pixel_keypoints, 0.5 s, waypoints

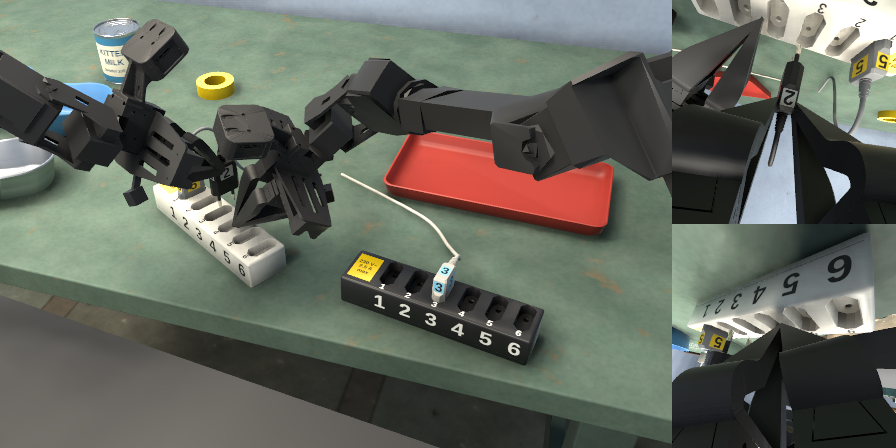R -107 -4 766, -67 56 49, 32 81 -48, 0. L -134 -67 753, 60 15 78, -67 -43 60, 13. Camera 1322, -2 -78 -62

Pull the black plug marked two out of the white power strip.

R482369480409462480413483480 L275347473364382475376394484
